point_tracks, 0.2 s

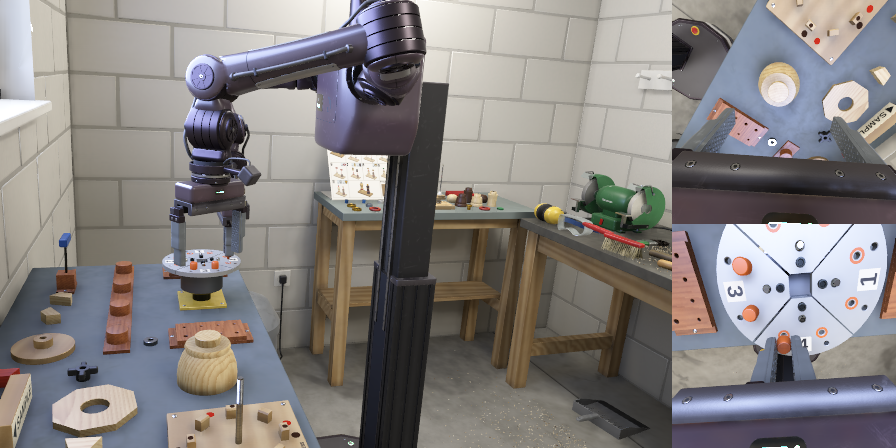R -257 61 1380, -7 97 24, -31 -25 92, 16. L -214 47 979, -7 97 24, -64 14 -76, 110. Base. Camera 552, 7 -97 -25
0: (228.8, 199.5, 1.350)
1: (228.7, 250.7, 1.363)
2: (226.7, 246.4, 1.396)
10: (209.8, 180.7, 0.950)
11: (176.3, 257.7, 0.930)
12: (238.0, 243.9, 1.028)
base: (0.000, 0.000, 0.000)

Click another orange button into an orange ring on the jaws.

0: (228.5, 202.2, 1.352)
1: (227.9, 252.4, 1.372)
2: (226.8, 249.9, 1.390)
10: (209.8, 180.9, 0.950)
11: (176.4, 257.9, 0.930)
12: (238.0, 244.1, 1.028)
